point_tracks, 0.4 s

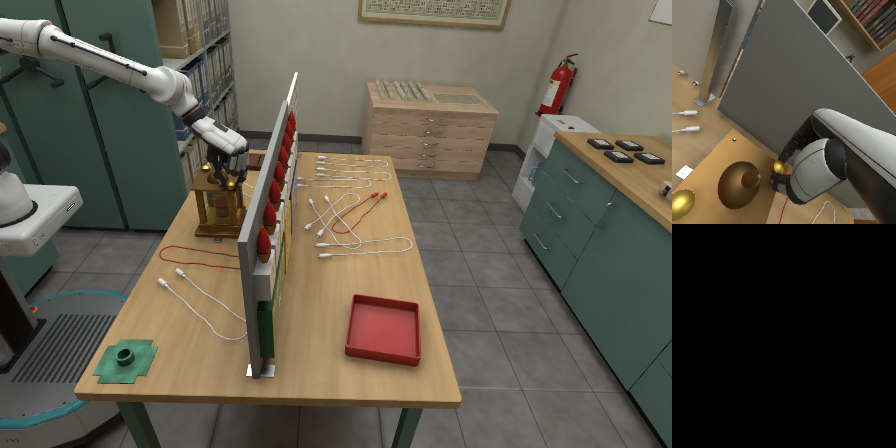R -305 -124 1128, -8 87 49, 100 6 5, 10, tips 21 44 176, 22 87 178, 9 64 89, -14 61 79, -31 59 72. Base. Camera 753, 6 -82 -57
0: (227.7, 140.3, 1.069)
1: (224.9, 180.1, 1.127)
2: (235.4, 180.8, 1.129)
3: (0.021, 0.044, 0.176)
4: (0.022, 0.087, 0.178)
5: (0.009, 0.064, 0.089)
6: (-0.014, 0.061, 0.079)
7: (-0.031, 0.059, 0.072)
base: (0.000, 0.000, 0.000)

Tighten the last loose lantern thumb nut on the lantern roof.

0: (227.6, 140.3, 1.069)
1: (223.8, 180.0, 1.127)
2: (236.3, 180.8, 1.129)
3: (0.014, 0.040, 0.176)
4: (0.028, 0.090, 0.178)
5: (0.009, 0.063, 0.094)
6: (-0.014, 0.059, 0.083)
7: (-0.030, 0.058, 0.075)
